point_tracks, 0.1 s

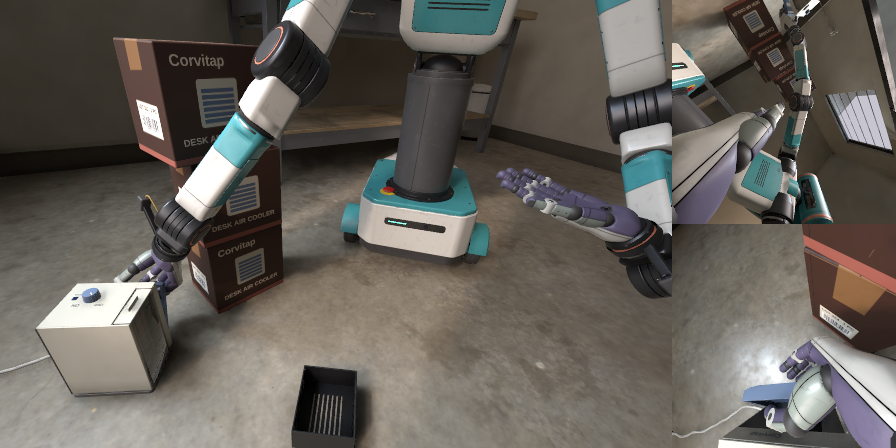R -419 127 648, -79 61 -10, 7 24 97, 49, tips 15 16 122, 21 81 123, 4 79 123, -12 80 119, -27 82 106. L 338 -88 440, -30 -85 -43, 79 2 -61, 27, tips 56 -104 74, 27 -141 92, 5 -150 97, -17 -142 92, -40 -121 80. Camera 575, 5 -87 -49
0: (177.9, 248.9, 0.660)
1: (116.2, 284.6, 0.614)
2: (140.0, 286.2, 0.682)
3: (0.015, 0.016, 0.122)
4: (0.021, 0.081, 0.123)
5: (0.004, 0.079, 0.123)
6: (-0.012, 0.080, 0.119)
7: (-0.027, 0.082, 0.106)
10: (578.4, 232.2, 0.491)
11: (602.3, 157.2, 0.426)
12: (559.7, 160.6, 0.454)
13: (0.056, -0.104, 0.074)
14: (0.027, -0.141, 0.092)
15: (0.005, -0.150, 0.097)
16: (-0.017, -0.142, 0.092)
17: (-0.040, -0.121, 0.080)

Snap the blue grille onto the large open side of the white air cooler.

0: (177.7, 249.8, 0.659)
1: (113.2, 283.1, 0.611)
2: (139.5, 286.4, 0.683)
3: (0.015, 0.012, 0.122)
4: (0.021, 0.084, 0.123)
5: (0.004, 0.083, 0.123)
6: (-0.012, 0.084, 0.119)
7: (-0.027, 0.085, 0.105)
10: (578.4, 232.1, 0.491)
11: (602.4, 157.2, 0.426)
12: (559.6, 160.6, 0.454)
13: (0.055, -0.104, 0.074)
15: (0.005, -0.149, 0.098)
17: (-0.040, -0.120, 0.080)
